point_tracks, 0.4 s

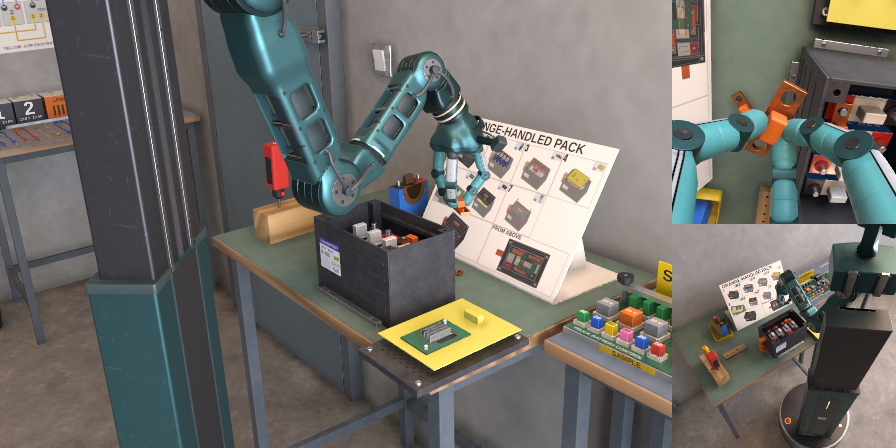R 216 -46 1331, 1 94 35, -98 7 -18, 7, tips 0 -22 152, 6 3 152, -6 3 151. Base. Camera 630, -7 -93 -35
0: (456.4, 133.6, 1.290)
1: (460.3, 197.5, 1.334)
2: (446.1, 198.5, 1.329)
3: (0.000, -0.022, 0.152)
4: (0.006, 0.003, 0.152)
5: (-0.006, 0.003, 0.151)
base: (0.000, 0.000, 0.000)

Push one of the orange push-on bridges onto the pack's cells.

0: (399.3, 129.3, 1.282)
1: (402.5, 193.8, 1.326)
2: (392.8, 195.1, 1.318)
3: (0.000, -0.009, 0.146)
4: (-0.009, -0.005, 0.141)
5: (0.008, -0.005, 0.142)
